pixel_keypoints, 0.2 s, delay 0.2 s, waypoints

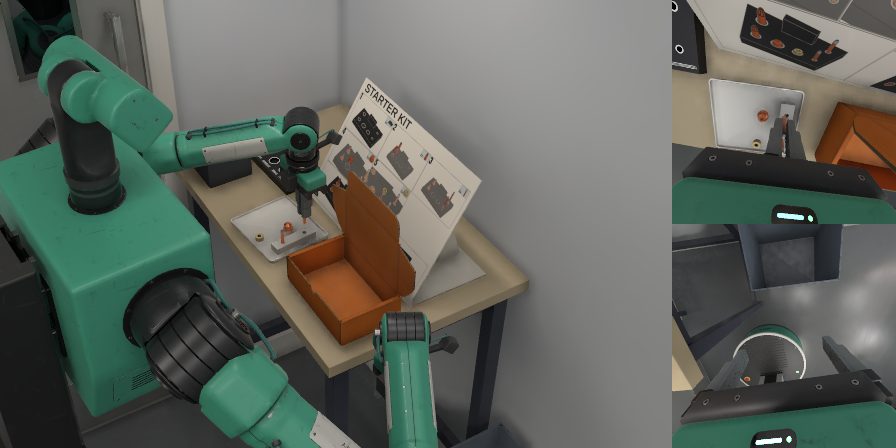R 115 340 1806, 0 76 65, 56 54 -63, 110. L -67 -30 2128, 1 76 65, 56 54 -63, 5. Base. Camera 1436, 0 -76 -65

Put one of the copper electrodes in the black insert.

R565713500 L467358520471430520465423518 B500500500
